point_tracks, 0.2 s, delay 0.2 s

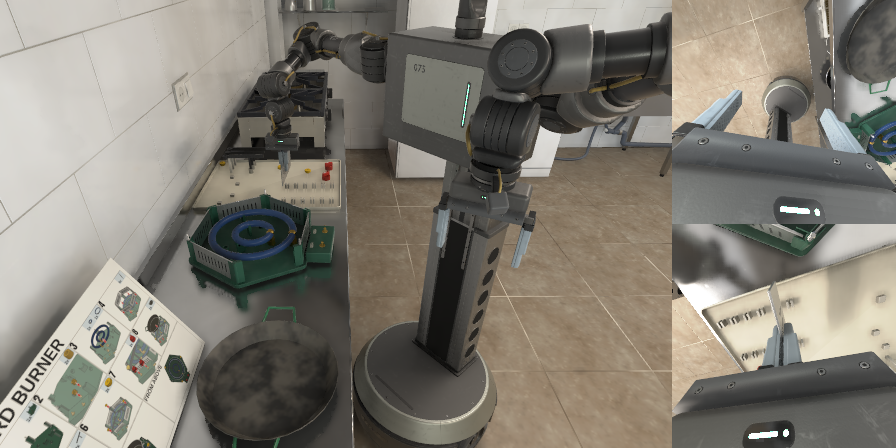R -184 -203 1479, 1 84 55, -100 -3 6, 2. L 232 40 679, 1 84 55, -88 -25 40, 110. Base. Camera 790, -1 -84 -54
0: (280.8, 134.0, 1.413)
1: (286.5, 166.2, 1.478)
2: (280.3, 166.0, 1.480)
10: (491.0, 181.9, 0.614)
11: (437.7, 236.9, 0.705)
12: (518.7, 258.4, 0.654)
base: (0.000, 0.000, 0.000)

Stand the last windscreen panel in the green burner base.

0: (261.0, 146.3, 1.308)
1: (267.8, 180.7, 1.371)
2: (262.3, 179.8, 1.377)
10: (489.8, 182.6, 0.613)
11: (436.7, 237.5, 0.705)
12: (517.7, 259.1, 0.653)
